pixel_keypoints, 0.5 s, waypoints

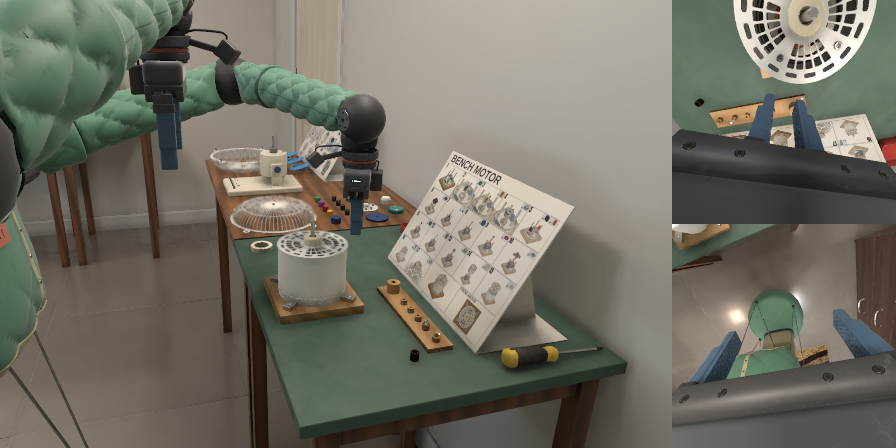R -228 -103 744, -3 94 35, 22 35 -91, 110. L 40 3 1043, -3 93 35, 12 -35 93, 23. Camera 540, 3 -94 -35

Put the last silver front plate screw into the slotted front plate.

R329255500339374500334405499 L561468461550552463564566461
